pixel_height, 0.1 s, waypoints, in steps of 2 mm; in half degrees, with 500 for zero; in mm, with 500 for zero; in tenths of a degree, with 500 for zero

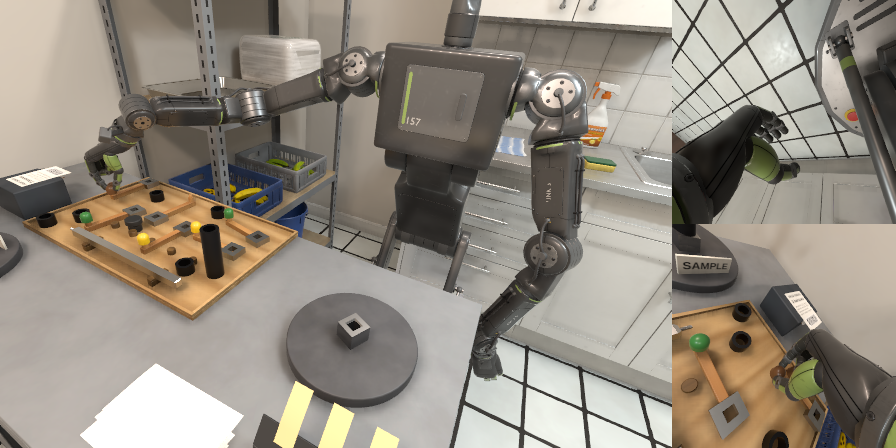R -561 410 815, -3 100 1, -100 -3 6, 5, tips 15 32 124, 16 60 125, 7 44 66, -9 41 58, -21 40 53. L 512 865 702, 45 49 74, -13 -79 60, 50, tips 15 -14 125, 21 -79 126, 4 -80 125, -12 -80 122, -28 -82 109. Base. Camera 1327, 4 51 86, 100 -7 0

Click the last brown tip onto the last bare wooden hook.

R126180464500512500495t504534483i507467482m500500498r499501498l500500499 L480355231500500500499t500501500i500500500m500501500r500500500l500500500 B500500500
